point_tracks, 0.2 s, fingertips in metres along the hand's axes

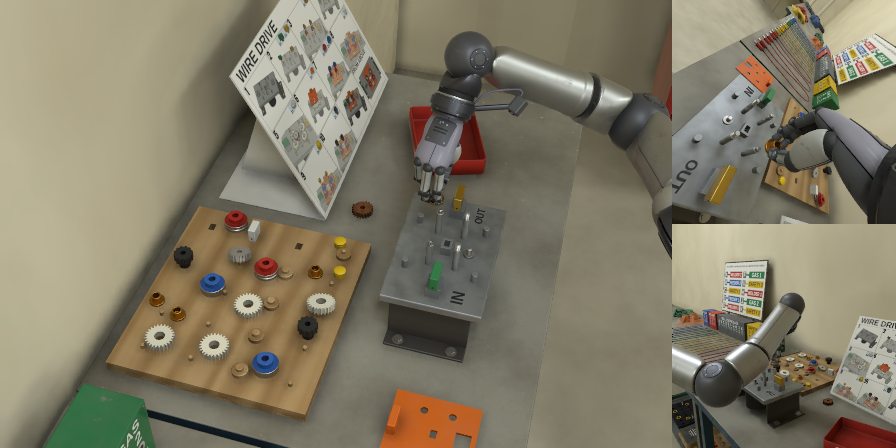R 149 -47 1347, -1 71 70, -49 61 -63, 7, tips 13 30 104, 20 50 106, 5 49 105, -8 36 47. Base. Camera 1075, 1 -71 -70
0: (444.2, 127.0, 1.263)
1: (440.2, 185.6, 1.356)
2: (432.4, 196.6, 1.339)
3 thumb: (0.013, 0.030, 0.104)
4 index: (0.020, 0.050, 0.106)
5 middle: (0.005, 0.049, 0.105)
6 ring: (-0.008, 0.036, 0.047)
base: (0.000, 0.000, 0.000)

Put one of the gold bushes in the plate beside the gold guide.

0: (448.4, 132.1, 1.267)
1: (443.8, 191.8, 1.358)
2: (438.7, 200.1, 1.345)
3 thumb: (0.014, 0.038, 0.101)
4 index: (0.018, 0.043, 0.103)
5 middle: (0.005, 0.046, 0.104)
